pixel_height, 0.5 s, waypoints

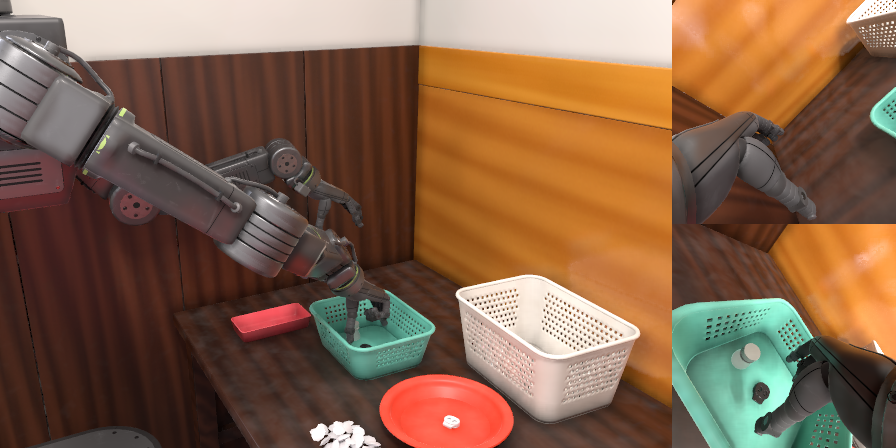R 52 584 1085, 7 99 -8, 72 0 69, 54, tips 13 -5 104, 13 87 104, 5 37 62, -8 34 55, -18 33 50. L 0 460 1307, 10 99 7, -91 12 -40, 81, tips 13 10 103, 18 -89 104, 3 -90 105, -11 -90 102, -24 -88 86. Camera 631, 0 33 95, 100 1 0

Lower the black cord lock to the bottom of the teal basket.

R344308113503504501505t500494499i501501499m500500500r500500499l500500500 L337227171500500500500i500500500m500500500l500500500
